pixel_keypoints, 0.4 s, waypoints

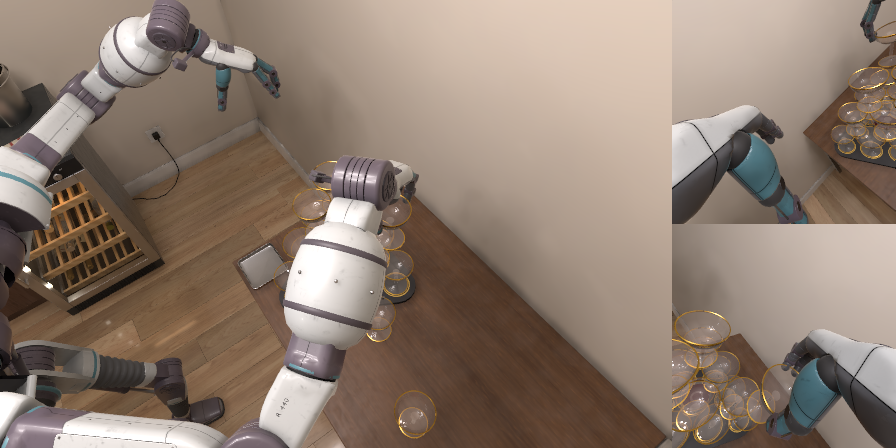R 114 -30 940, 11 57 81, 54 -72 44, 78, tips 21 8 153, 30 107 155, 5 107 154. L -227 -327 1143, 11 57 81, -95 30 -8, 119, tips 21 13 152, 30 -130 154, 6 -130 154. Camera 1123, -11 -57 -81

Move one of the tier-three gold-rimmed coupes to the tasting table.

R593463484579536491601497480t500512500i500491500m500495500 L399250500
